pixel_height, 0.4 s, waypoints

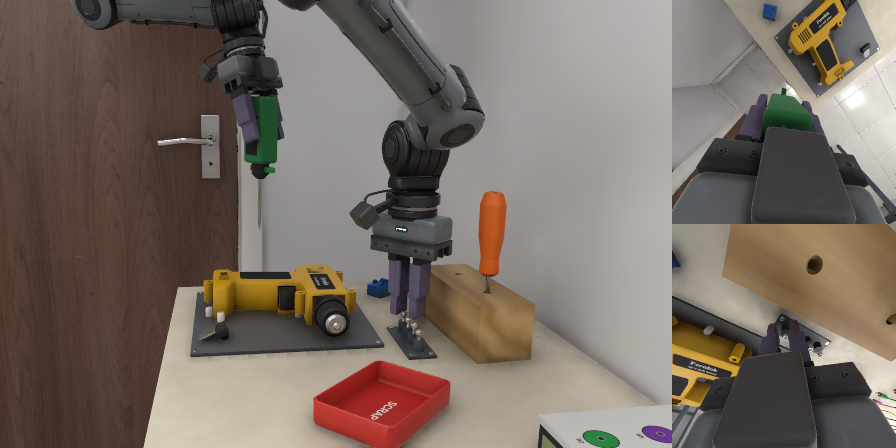R 101 266 802, 0 100 0, 79 0 -61, 18. L -118 57 1046, 24 95 -22, -64 -1 -77, 46. Base. Camera 297, 0 19 98, 100 -2 0

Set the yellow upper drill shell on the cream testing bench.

R399281062500505500540 L262132241500500500491 B500500500
